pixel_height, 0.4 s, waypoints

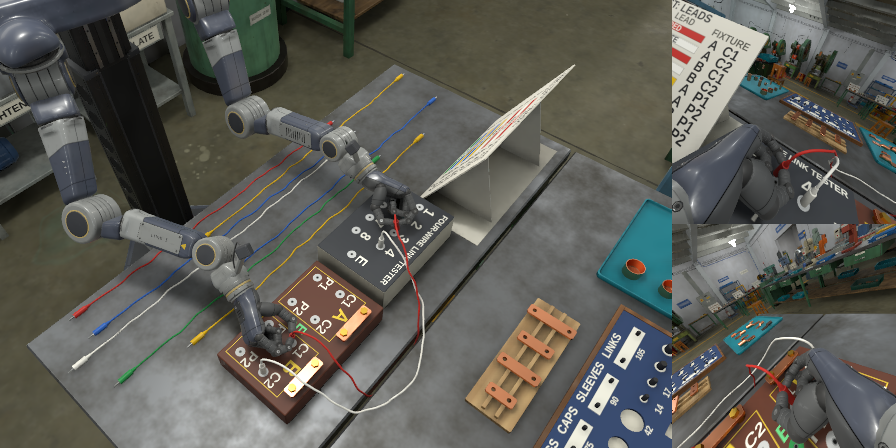R -84 979 492, 86 48 -14, -18 4 -98, 0, tips 19 37 106, 19 57 106, 6 45 63, -10 43 55, -22 42 50. L 130 956 749, 8 52 -85, -100 5 -6, 0, tips 17 -36 106, 19 -57 108, 6 -45 63, -11 -44 55, -22 -42 50. Base. Camera 1058, 0 78 62, 100 1 0

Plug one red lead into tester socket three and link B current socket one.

R295339072501500501501t500517490i503484489m500500500r500500500l500500500 L395229095501500501500t503481491i504520484m500500500r500500500l500500500 B500500500
